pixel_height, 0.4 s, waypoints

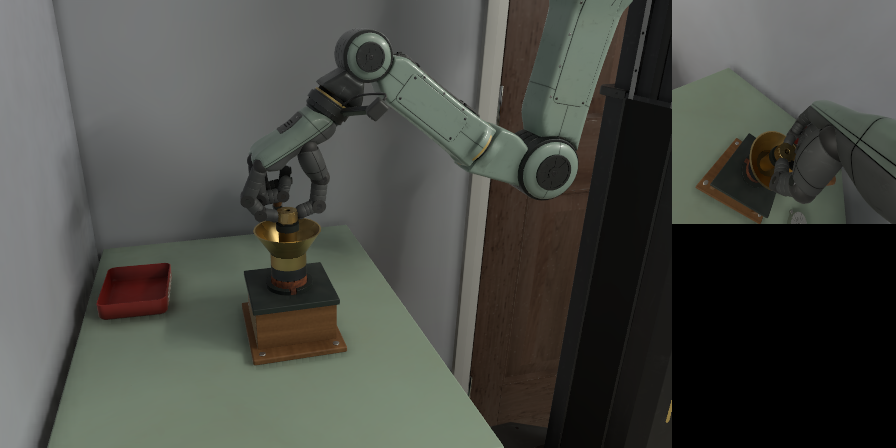R -75 319 785, 0 100 0, -96 0 -27, 11, tips 22 34 128, 24 75 130, 8 53 85, -13 48 76. Camera 504, 0 38 92, 100 0 0

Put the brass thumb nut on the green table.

R285219185500483500489t501510497i502488496m500500493r500501495
